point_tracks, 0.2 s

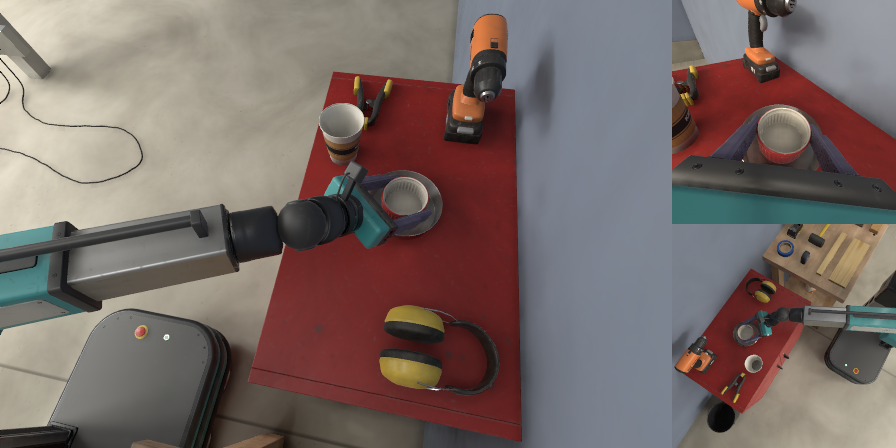R 139 -52 715, 71 -20 68, 57 73 -38, 88. Camera 671, -5 -44 -90
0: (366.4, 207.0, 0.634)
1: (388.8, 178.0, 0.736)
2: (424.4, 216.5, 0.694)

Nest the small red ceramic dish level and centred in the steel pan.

0: (365.6, 208.3, 0.639)
1: (389.4, 181.1, 0.740)
2: (421.5, 215.9, 0.702)
